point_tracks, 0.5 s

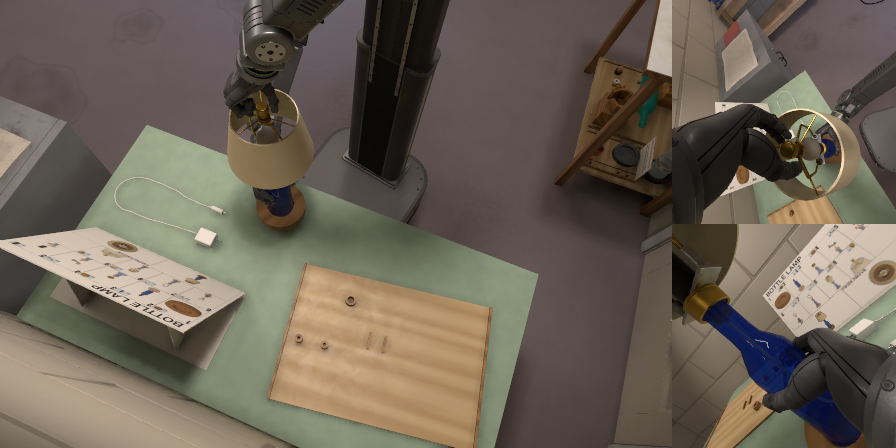R -130 -78 1111, 68 69 -24, -73 62 -28, 48, tips 12 7 104, 18 67 105, 3 67 105, -11 69 102, -24 73 92. L -131 -204 841, 28 43 86, 94 5 -33, 33, tips 13 -16 105, 20 -61 106, 6 -62 105, -8 -34 56, -18 -33 50. Base. Camera 1126, 2 -39 -92
0: (246.3, 155.2, 1.140)
1: (290.2, 180.6, 1.121)
2: (267.8, 198.2, 1.102)
3: (0.012, 0.007, 0.104)
4: (0.018, 0.067, 0.105)
5: (0.003, 0.067, 0.105)
6: (-0.011, 0.069, 0.102)
7: (-0.024, 0.073, 0.092)
10: (228.0, 57.4, 0.739)
11: (273.8, 106.7, 0.833)
12: (247.1, 107.7, 0.850)
13: (0.013, -0.016, 0.105)
14: (0.020, -0.061, 0.106)
15: (0.006, -0.062, 0.105)
16: (-0.008, -0.034, 0.056)
17: (-0.018, -0.033, 0.050)
base: (0.000, 0.000, 0.000)

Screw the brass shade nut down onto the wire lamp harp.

0: (246.2, 155.3, 1.140)
1: (287.8, 182.5, 1.119)
2: (270.1, 196.4, 1.104)
3: (0.013, 0.024, 0.103)
4: (0.017, 0.058, 0.105)
5: (0.003, 0.062, 0.104)
6: (-0.010, 0.067, 0.101)
7: (-0.025, 0.070, 0.093)
10: (227.9, 55.6, 0.738)
11: (266.5, 105.5, 0.837)
12: (254.1, 105.9, 0.845)
13: (0.013, -0.025, 0.105)
14: (0.020, -0.048, 0.106)
15: (0.006, -0.051, 0.106)
17: (-0.017, -0.033, 0.049)
